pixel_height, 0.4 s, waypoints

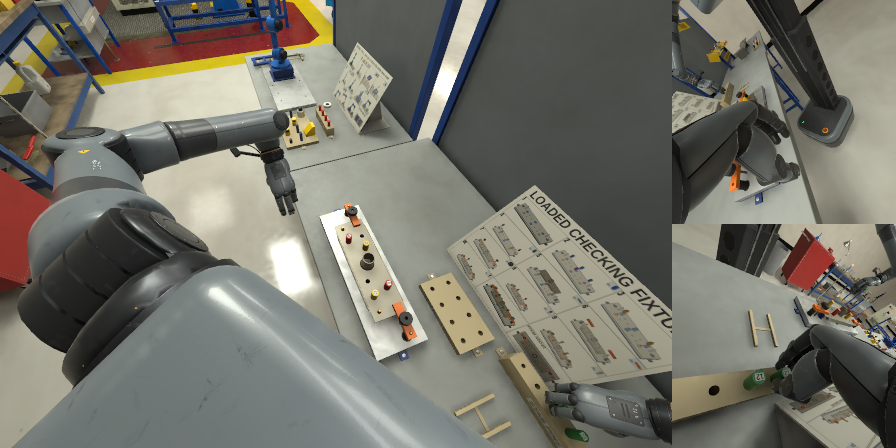R 485 648 -50, 0 100 -1, -94 0 34, 12, tips 17 31 123, 25 60 125, 6 60 125, -13 40 66. L -163 585 460, 0 100 1, -44 -1 90, 42, tips 17 -17 124, 26 -76 125, 6 -76 124, -13 -40 66. Base. Camera 729, 0 83 55, 100 0 0

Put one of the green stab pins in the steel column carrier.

R567410091500500500488t502517494i499491497m500492497r500500495 L282203144500500500501t500501500i500500500m500500500r500500500 B500500500
